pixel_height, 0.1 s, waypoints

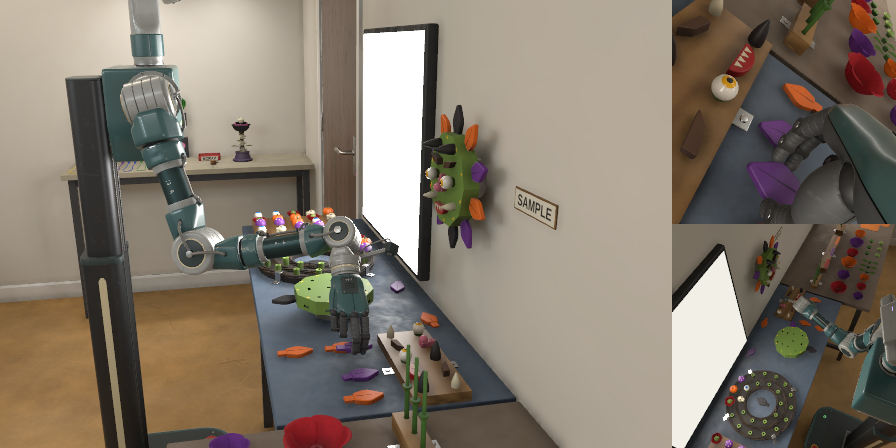R 38 587 1146, 0 100 0, 11 0 -99, 33, tips 15 23 124, 24 71 125, 6 71 125, -10 40 65, -21 39 58. Base. Camera 626, 0 28 96, 100 1 0

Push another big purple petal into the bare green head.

R350301089500462500485t501514497i499493499m500492498r500500495l500501496 B500500499
